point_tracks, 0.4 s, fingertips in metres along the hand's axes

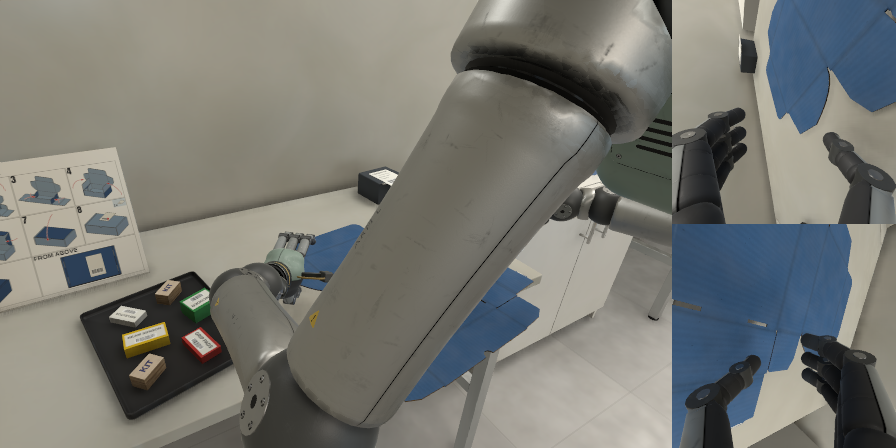R 297 63 952, -63 46 63, -61 -79 -4, 46, tips 0 -36 145, 23 28 147, 0 28 147, -23 28 147. L -78 86 858, 18 -5 98, -9 99 7, 89, tips 0 55 145, 23 -52 147, 0 -52 147, -23 -52 147. Base. Camera 577, 2 -88 -48
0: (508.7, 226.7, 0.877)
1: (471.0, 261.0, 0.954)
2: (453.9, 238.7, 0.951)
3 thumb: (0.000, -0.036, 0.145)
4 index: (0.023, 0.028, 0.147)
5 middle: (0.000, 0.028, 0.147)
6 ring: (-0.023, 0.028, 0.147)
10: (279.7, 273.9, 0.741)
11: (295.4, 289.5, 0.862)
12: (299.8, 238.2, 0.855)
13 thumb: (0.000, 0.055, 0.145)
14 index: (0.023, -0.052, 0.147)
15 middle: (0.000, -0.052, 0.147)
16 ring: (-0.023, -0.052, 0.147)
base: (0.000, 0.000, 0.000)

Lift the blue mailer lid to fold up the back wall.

0: (529.9, 253.2, 0.805)
1: (483.1, 285.4, 0.875)
2: (471.4, 271.1, 0.870)
3 thumb: (0.000, -0.021, 0.145)
4 index: (0.023, 0.017, 0.146)
5 middle: (0.000, 0.017, 0.146)
6 ring: (-0.023, 0.017, 0.146)
10: (264.2, 275.8, 0.782)
11: (287.7, 283.8, 0.906)
12: (292.5, 236.7, 0.884)
13 thumb: (0.000, 0.054, 0.145)
14 index: (0.023, -0.052, 0.146)
15 middle: (0.000, -0.052, 0.146)
16 ring: (-0.023, -0.052, 0.146)
